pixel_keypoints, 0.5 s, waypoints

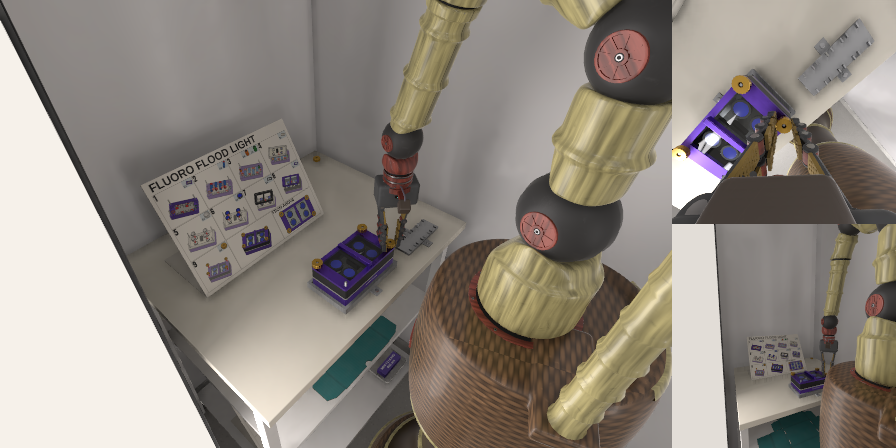R 134 38 987, 0 76 65, 99 -8 9, 23. Base. Camera 775, 0 -75 -66

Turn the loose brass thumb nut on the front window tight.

R558464499549515513556527486
